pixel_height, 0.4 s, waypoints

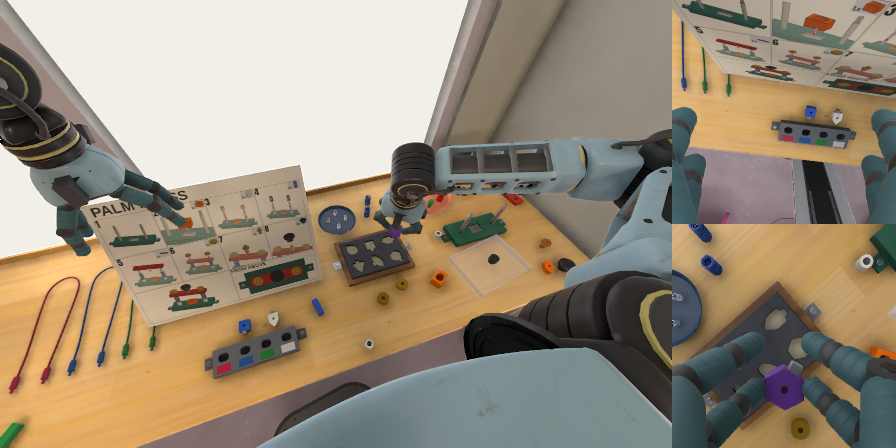R 148 471 376, 13 94 31, 92 0 -39, 23, tips 19 -20 131, 19 19 131, -19 21 132, -19 -21 131. L -320 315 244, 0 100 0, 91 0 42, 112, tips 19 66 131, 19 -66 131, -19 -66 131, -19 66 131. Base. Head -25 52. Camera 633, 0 79 61, 100 0 0

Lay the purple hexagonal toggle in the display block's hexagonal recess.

R405233118499596499499t500500500i500500500m500492497r500507498 L131223318500500500500 B500501500
